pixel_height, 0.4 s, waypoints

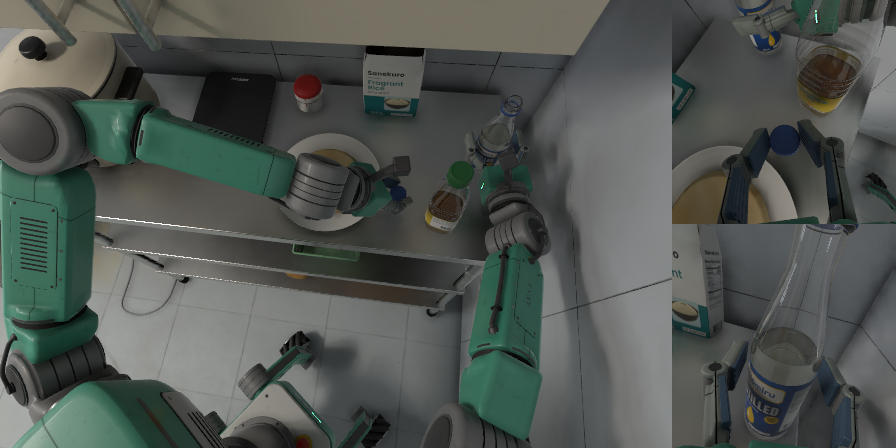R 238 660 406, 1 18 98, 100 0 -1, 72. L 56 651 297, 57 77 28, 44 0 -90, 32. Camera 736, -8 93 35, 100 9 0

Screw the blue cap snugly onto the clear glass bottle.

R492137075501500500464 L397192085500500500490
